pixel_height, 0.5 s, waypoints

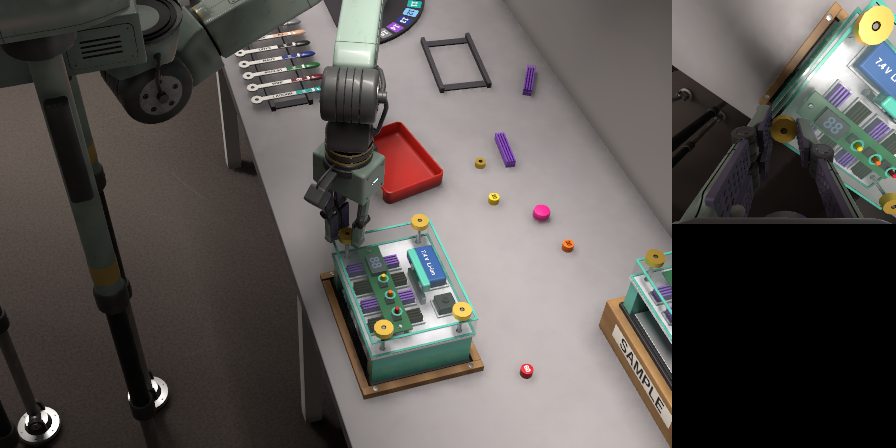R 19 1006 934, 0 100 0, 81 0 -59, 23. Base. Camera 1135, 0 73 68, 100 0 0

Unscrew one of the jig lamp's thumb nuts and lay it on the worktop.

R347228130500371499491 B500500500
